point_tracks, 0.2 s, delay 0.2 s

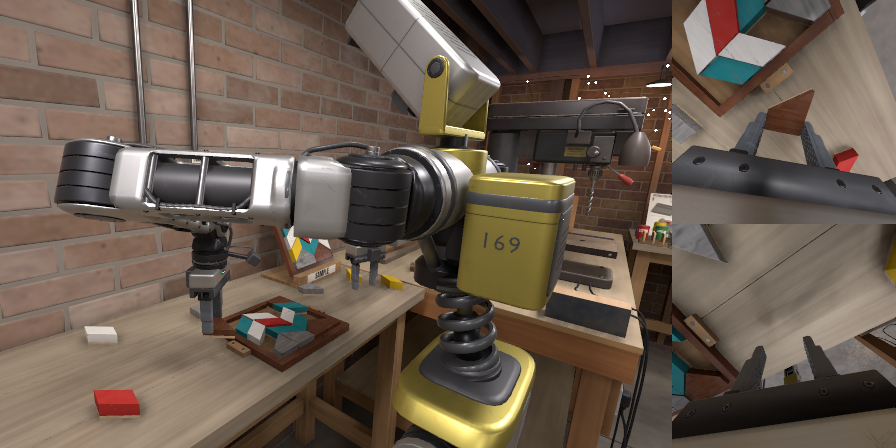R 80 171 1001, -5 98 20, 82 -7 57, 53. L -257 201 724, -4 98 20, 2 20 -98, 49. Base. Camera 439, 4 -98 -20
0: (365.6, 242.0, 0.977)
1: (352.9, 284.5, 0.980)
2: (372.5, 280.2, 1.021)
10: (209.8, 264.6, 0.700)
11: (206.0, 327.7, 0.690)
12: (216.6, 312.1, 0.757)
base: (0.000, 0.000, 0.000)

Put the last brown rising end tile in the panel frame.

0: (381.9, 236.8, 1.066)
1: (369.6, 275.4, 1.073)
2: (388.7, 272.5, 1.106)
10: (219.4, 256.4, 0.767)
11: (211.6, 312.8, 0.761)
12: (229.4, 301.5, 0.820)
